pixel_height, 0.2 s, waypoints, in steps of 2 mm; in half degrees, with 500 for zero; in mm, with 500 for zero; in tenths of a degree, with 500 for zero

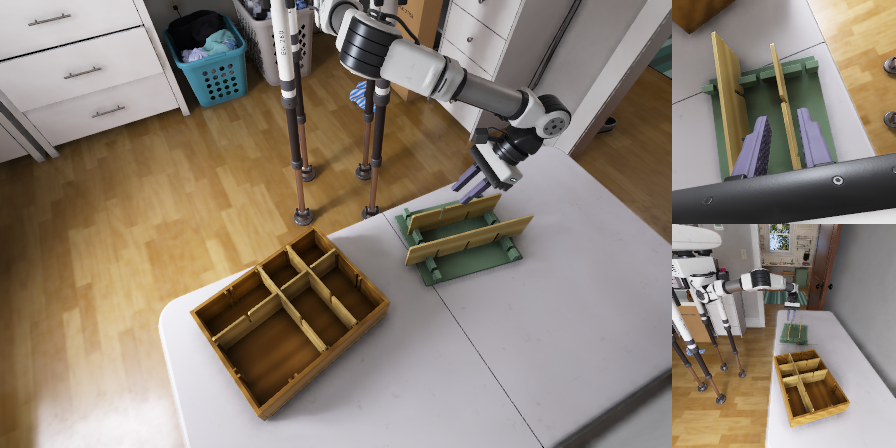R 278 672 531, -53 84 -16, -29 0 96, 28. Base. Camera 1545, -1 83 55, 100 1 0

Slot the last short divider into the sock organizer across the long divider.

R459195431500500500500 B500500500
